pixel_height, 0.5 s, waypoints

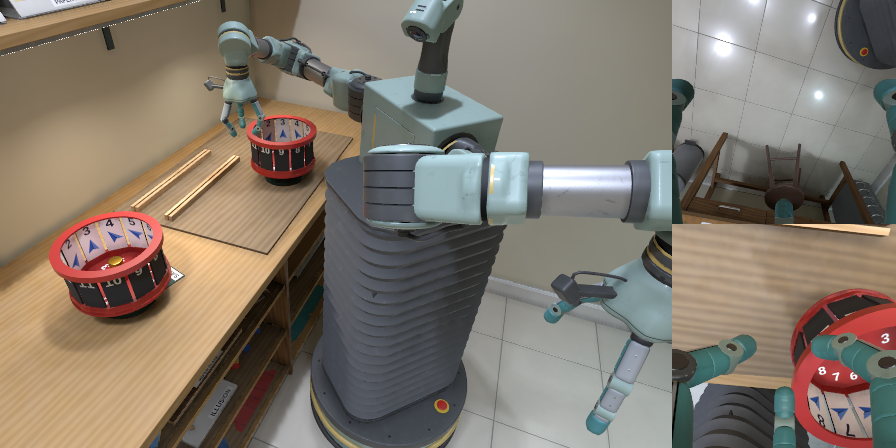R -247 537 1143, 0 100 1, 70 0 71, 50, tips 0 -33 146, 28 17 147, -28 17 147. L 329 419 295, 0 100 0, -43 0 90, 142, tips 0 82 147, 71 -41 147, -71 -41 147. Base. Camera 759, 2 61 79, 100 -3 0

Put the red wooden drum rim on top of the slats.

R224133226500500500499i500500500m500500500 L609364339 B500500500
